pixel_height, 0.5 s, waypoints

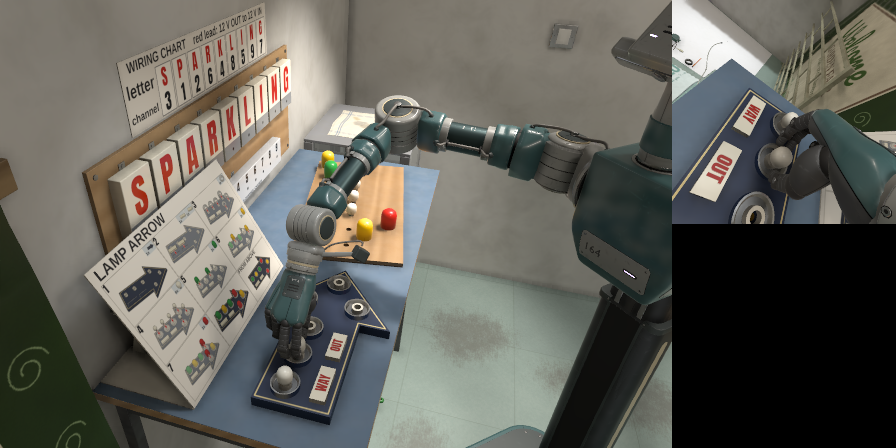R -50 699 653, -1 100 0, -31 0 -95, 34, tips 15 22 124, 24 71 125, 6 72 125, -10 40 66, -22 39 60. Base. Camera 758, 2 55 83, 100 -3 0

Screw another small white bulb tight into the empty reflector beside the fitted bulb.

R297341058500399500501t500500500i500500500m500500499r500500499l501500499 B500500500
